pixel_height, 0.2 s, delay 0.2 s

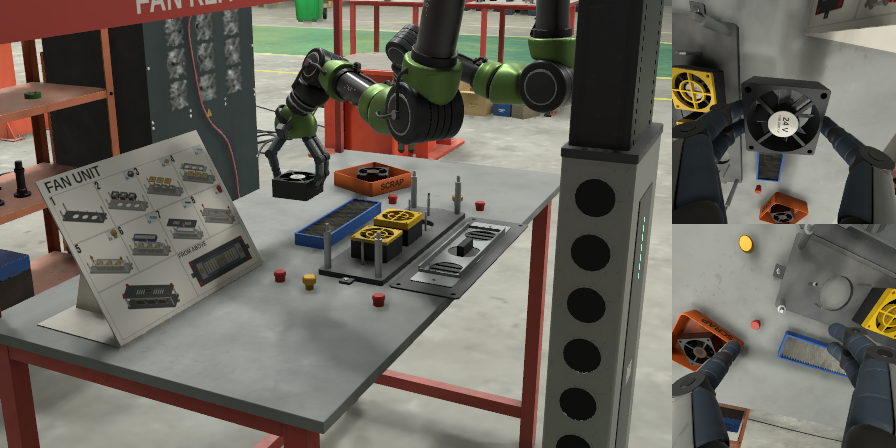R 155 470 1978, 0 100 0, -5 0 -100, 97, tips 0 -58 146, 12 56 147, -12 57 147. L -87 488 1733, 0 100 -1, -91 1 42, 74, tips 0 45 145, 12 -46 147, -12 -46 147. Base. Camera 647, 0 32 95, 100 1 0

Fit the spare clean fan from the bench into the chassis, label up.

R405139177500500500501t500500500i500500500m500500500 L290170144501506500485t500482498i500515499m500516499 B500500500
